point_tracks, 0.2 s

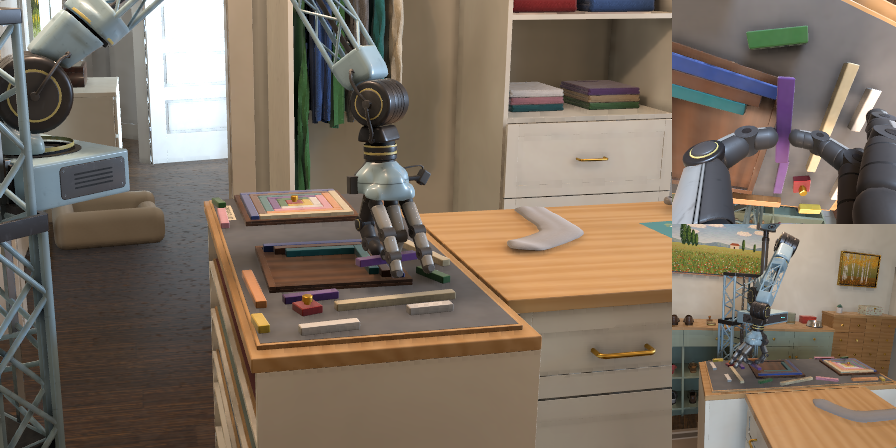R 83 58 1723, 2 98 20, 43 17 -89, 12, tips 0 -19 158, 30 111 168, 0 16 160, -30 108 169. Base. Camera 575, 0 -97 -26
0: (379.9, 189.8, 1.699)
1: (376.7, 253.5, 1.737)
2: (385.1, 257.0, 1.708)
3: (0.000, -0.019, 0.158)
4: (0.030, 0.111, 0.168)
5: (0.000, 0.016, 0.160)
6: (-0.030, 0.108, 0.169)
base: (0.000, 0.000, 0.000)

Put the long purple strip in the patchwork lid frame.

0: (371.5, 185.6, 1.727)
1: (369.2, 248.9, 1.759)
2: (377.2, 250.5, 1.746)
3: (0.000, -0.017, 0.156)
4: (0.030, 0.110, 0.169)
5: (0.000, 0.012, 0.158)
6: (-0.030, 0.105, 0.171)
